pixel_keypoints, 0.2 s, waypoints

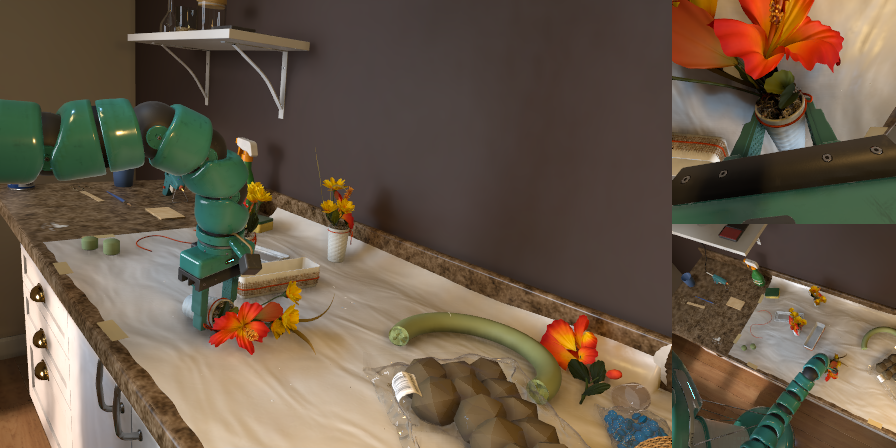R -193 143 811, -16 91 38, -57 23 -79, 46. Camera 380, 9 -96 -25

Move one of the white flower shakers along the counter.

R382532500390623495363642506
